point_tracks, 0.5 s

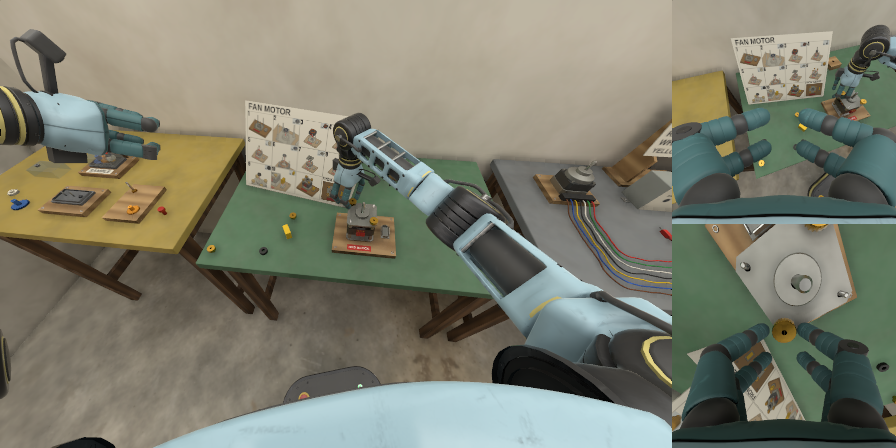R 36 -79 693, -1 61 79, -59 64 -49, 28, tips 18 -23 131, 19 22 131, -19 23 131, -19 -22 131. L -302 -152 375, 35 -24 90, 90 34 -26, 24, tips 19 20 109, 19 -20 109, -19 -20 109, -19 20 109. Base. Camera 1443, 0 -61 -79
0: (348.7, 165.9, 0.598)
1: (350.9, 192.9, 0.705)
2: (342.1, 201.9, 0.681)
3: (0.018, -0.023, 0.131)
4: (0.019, 0.022, 0.131)
5: (-0.019, 0.023, 0.131)
6: (-0.019, -0.022, 0.131)
10: (46.1, 119.9, 0.267)
11: (164.1, 135.4, 0.369)
12: (145.8, 129.3, 0.381)
13: (0.019, 0.020, 0.109)
14: (0.019, -0.020, 0.109)
15: (-0.019, -0.020, 0.109)
16: (-0.019, 0.020, 0.109)
base: (0.000, 0.000, 0.000)

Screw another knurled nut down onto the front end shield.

0: (347.6, 169.6, 0.589)
1: (344.4, 196.3, 0.696)
2: (346.9, 205.4, 0.673)
3: (0.018, -0.019, 0.131)
4: (0.019, 0.015, 0.130)
5: (-0.019, 0.016, 0.130)
6: (-0.019, -0.016, 0.130)
10: (45.8, 120.0, 0.267)
11: (163.9, 135.5, 0.369)
12: (145.7, 129.3, 0.381)
16: (-0.019, 0.021, 0.109)
